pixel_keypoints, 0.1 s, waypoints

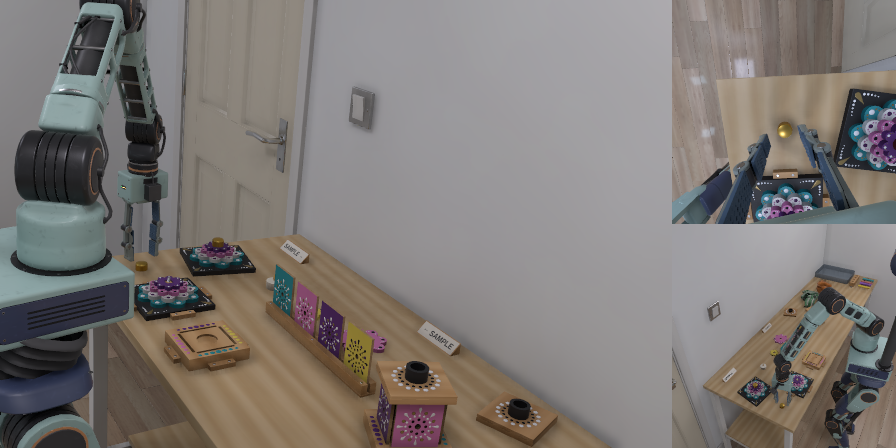R -442 56 1752, -10 94 32, 70 -16 69, 50. Base. Camera 723, 10 -94 -33

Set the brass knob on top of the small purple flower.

R307473505293552505319543505 B500500500
